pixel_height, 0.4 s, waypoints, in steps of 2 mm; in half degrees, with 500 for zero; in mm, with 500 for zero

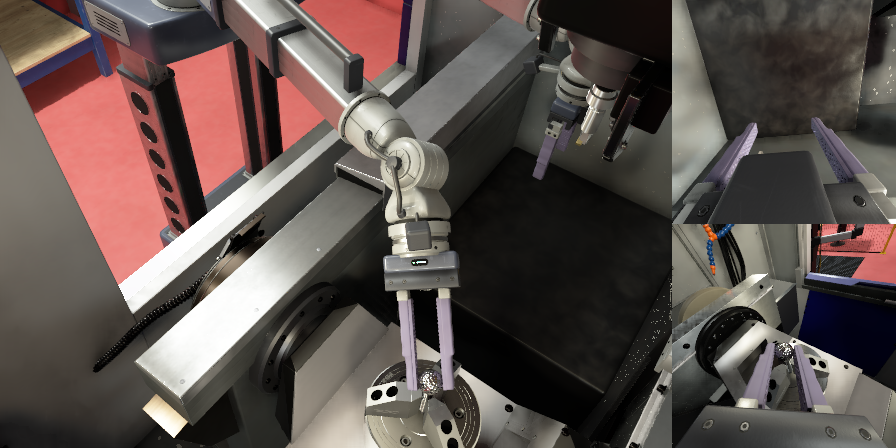R 106 613 293, 6 55 -83, -97 24 9, 27. L 378 720 758, 0 100 0, -62 0 -78, 80. Camera 1775, 0 77 64, 100 0 0

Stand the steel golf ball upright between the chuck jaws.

R429379578500500499473 L549159524500500500500
